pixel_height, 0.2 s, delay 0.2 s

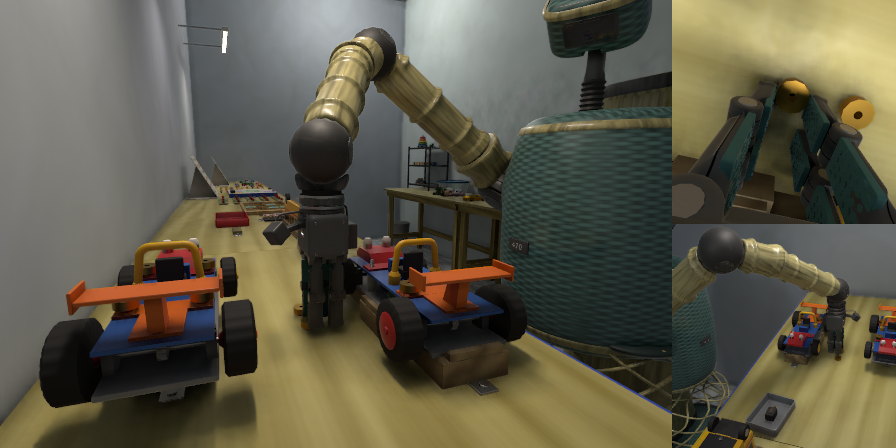R -22 221 506, -1 100 0, -30 -1 95, 24. Camera 246, 0 18 98, 100 0 0

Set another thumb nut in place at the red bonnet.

R321309026500500500487
